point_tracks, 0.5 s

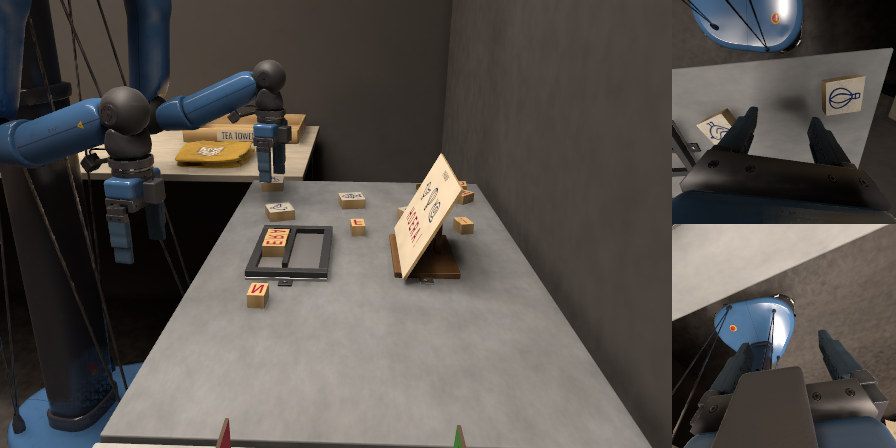R -329 33 967, -1 94 35, -22 34 -91, 94. L -152 -122 1367, -1 94 35, 30 -33 89, 71. Base. Camera 439, 1 -94 -35
0: (132.0, 174.3, 0.925)
1: (157.4, 230.7, 1.019)
2: (121.6, 256.1, 0.915)
10: (269.8, 121.9, 1.325)
11: (278.9, 167.4, 1.407)
12: (263.6, 176.9, 1.326)
base: (0.000, 0.000, 0.000)

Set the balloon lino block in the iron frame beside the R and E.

0: (132.1, 174.3, 0.925)
1: (157.4, 230.8, 1.019)
2: (121.6, 256.2, 0.915)
10: (270.0, 119.8, 1.413)
11: (272.7, 162.2, 1.498)
12: (270.4, 171.7, 1.413)
